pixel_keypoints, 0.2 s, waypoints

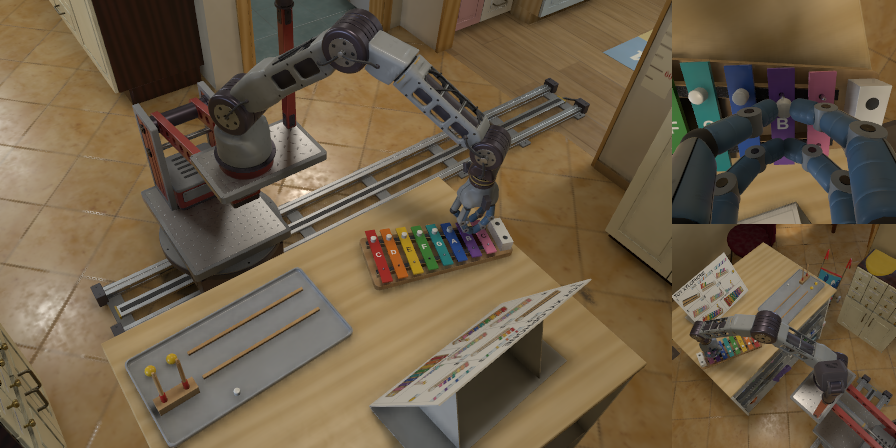R 336 -1 1511, -1 66 75, 97 -17 17, 7, tips 18 -11 146, 18 12 145, -18 4 145, -18 -5 145. Base. Camera 1204, 2 -66 -75

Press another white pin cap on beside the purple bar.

R640452504627502504634501503t500520490i500472485m500472482r500528482
